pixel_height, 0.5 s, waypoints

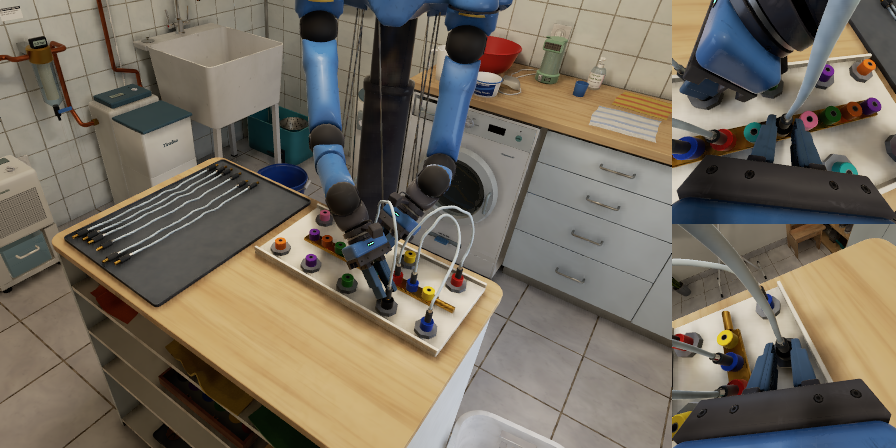R 147 758 781, 45 70 -55, -78 1 -63, 22. L 127 757 911, -61 71 -36, -51 0 86, 23. Base. Camera 820, 3 60 80, 100 -5 0

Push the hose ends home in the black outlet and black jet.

R384289064500500500499 L372250064500500500498 B500500500
